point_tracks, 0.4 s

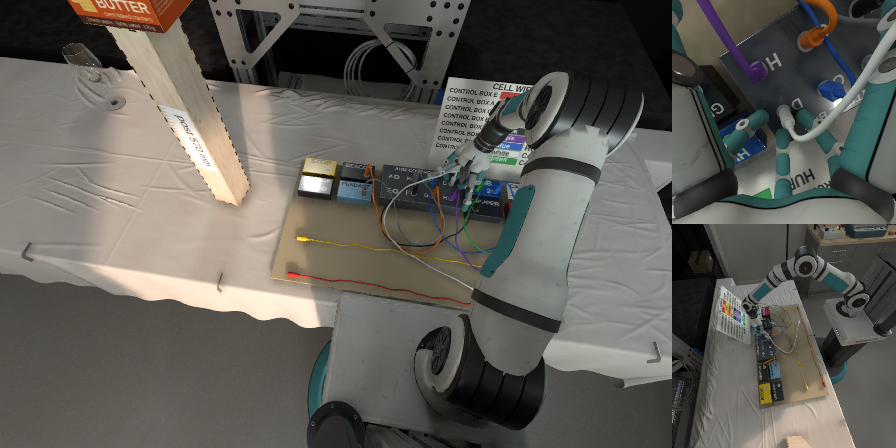R 371 -135 969, -24 55 80, 1 -82 57, 95, tips 0 -118 127, 112 -37 129, 17 15 146, -17 20 140, -20 -15 142. Base. Camera 870, 0 -47 -88
0: (475.1, 152.7, 0.872)
1: (455.9, 194.4, 0.936)
2: (448.4, 167.3, 1.001)
3: (0.000, -0.118, 0.127)
4: (0.112, -0.037, 0.129)
5: (0.017, 0.015, 0.146)
6: (-0.017, 0.020, 0.140)
7: (-0.020, -0.015, 0.142)
base: (0.000, 0.000, 0.000)

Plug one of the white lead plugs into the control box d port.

0: (472.3, 150.9, 0.854)
1: (456.7, 193.9, 0.924)
2: (449.3, 163.7, 0.988)
5: (0.011, 0.012, 0.146)
6: (-0.022, 0.036, 0.144)
7: (-0.019, -0.015, 0.142)
